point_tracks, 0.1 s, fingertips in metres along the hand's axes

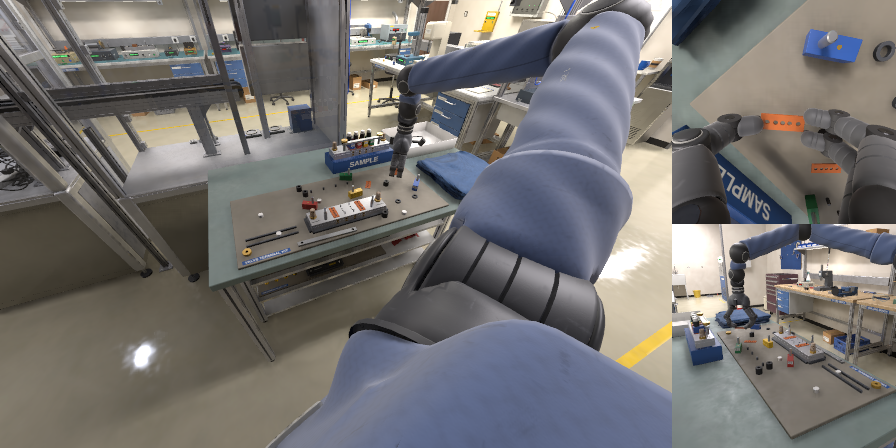R 266 -232 1010, 1 71 70, -29 67 -68, 46, tips 0 -37 161, 15 32 161, -15 32 161. Base. Head -48 44. Camera 586, 0 -72 -70
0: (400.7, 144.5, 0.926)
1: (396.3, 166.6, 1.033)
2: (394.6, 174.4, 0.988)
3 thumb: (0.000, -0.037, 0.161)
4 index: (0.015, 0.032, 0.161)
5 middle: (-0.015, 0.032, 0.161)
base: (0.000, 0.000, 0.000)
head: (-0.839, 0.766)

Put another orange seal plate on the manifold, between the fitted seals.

0: (394.8, 143.8, 0.887)
1: (390.0, 167.7, 0.989)
2: (389.5, 174.1, 0.954)
3 thumb: (0.000, -0.034, 0.161)
4 index: (0.015, 0.030, 0.160)
5 middle: (-0.015, 0.030, 0.159)
head: (-0.838, 0.766)
